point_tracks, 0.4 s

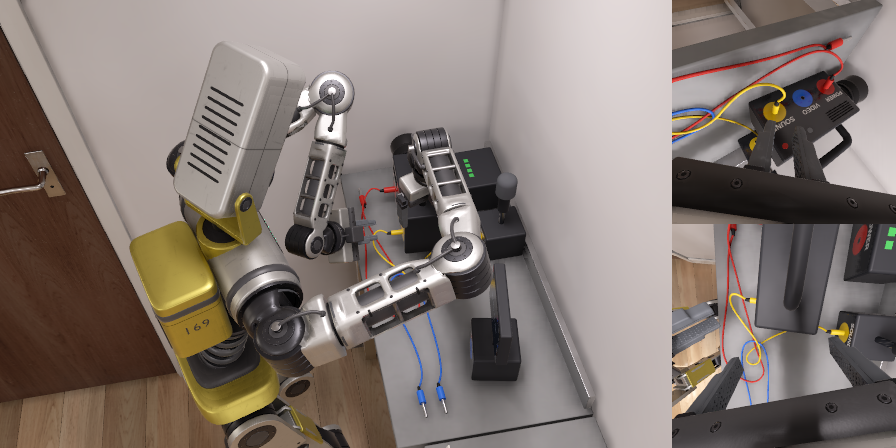R 190 -29 1511, 6 55 83, 90 -40 20, 103. L 74 14 1577, 65 -10 75, -11 -99 -3, 22. Base. Camera 2186, -8 -64 -77
0: (428.7, 173.9, 1.411)
1: (400.4, 221.0, 1.498)
2: (451.8, 197.5, 1.523)
10: (333.0, 235.5, 1.487)
11: (368.0, 220.0, 1.577)
12: (370.0, 239.0, 1.578)
base: (0.000, 0.000, 0.000)

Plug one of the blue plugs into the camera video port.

0: (427.8, 185.6, 1.446)
1: (394.4, 216.4, 1.554)
2: (454.1, 208.1, 1.555)
10: (331.2, 236.3, 1.488)
11: (366.1, 220.7, 1.578)
12: (368.2, 239.7, 1.580)
